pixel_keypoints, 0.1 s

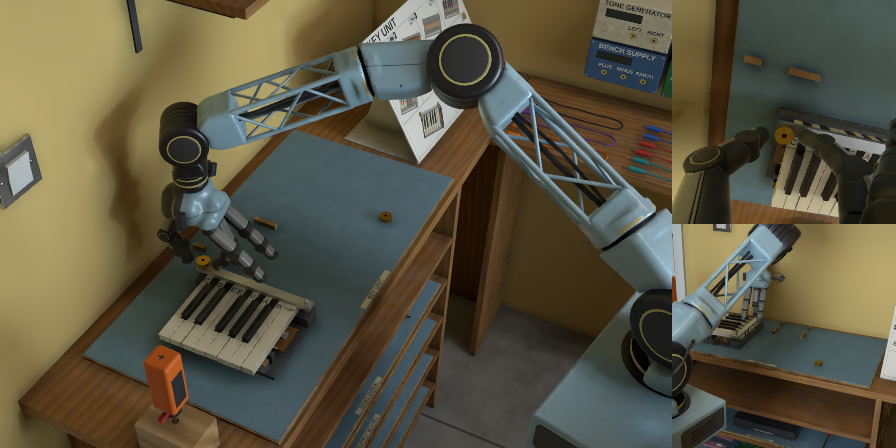R -246 60 1636, 0 74 67, 96 18 -20, 35, tips 0 -30 176, 30 124 157, 0 28 178, -30 124 157. Camera 1223, 0 -75 -67

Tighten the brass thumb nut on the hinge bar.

R359474500353543499379551500t500500500i500500500m500500500r500500501
